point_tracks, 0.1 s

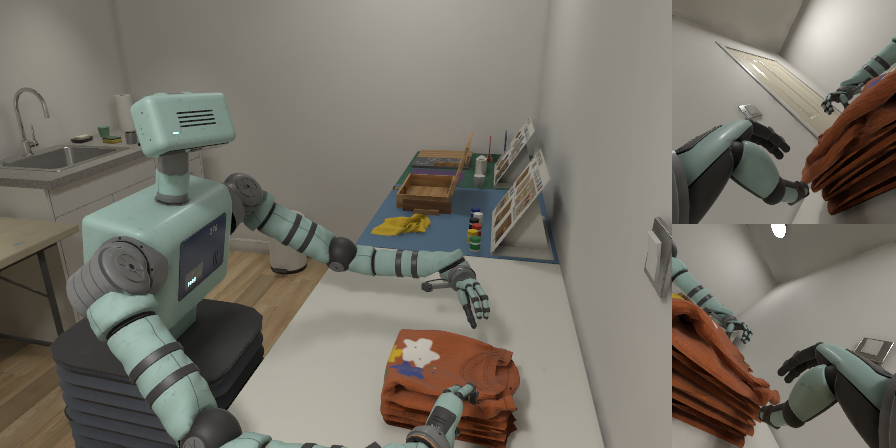R 204 309 823, 53 36 77, 38 -91 16, 42, tips 13 12 105, 18 66 105, 4 67 105. L 303 203 1088, 12 85 -51, -6 52 85, 42, tips 13 -12 104, 17 -66 105, 3 -66 105. Base. Camera 690, -3 -94 -35
0: (432.1, 407.5, 0.730)
1: (453.8, 432.1, 0.818)
2: (467.0, 394.8, 0.828)
3: (0.013, 0.012, 0.105)
4: (0.018, 0.066, 0.105)
5: (0.004, 0.067, 0.105)
10: (461.9, 267.6, 1.150)
11: (471.9, 322.8, 1.115)
12: (480.4, 312.4, 1.062)
13: (0.013, -0.012, 0.104)
14: (0.017, -0.066, 0.105)
15: (0.003, -0.066, 0.105)
base: (0.000, 0.000, 0.000)

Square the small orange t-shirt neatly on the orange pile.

0: (433.3, 401.9, 0.739)
1: (455.8, 425.7, 0.827)
2: (469.0, 389.1, 0.835)
4: (0.018, 0.067, 0.105)
10: (464.0, 268.9, 1.137)
11: (474.9, 324.6, 1.101)
12: (483.9, 313.6, 1.048)
14: (0.017, -0.067, 0.105)
15: (0.003, -0.067, 0.105)
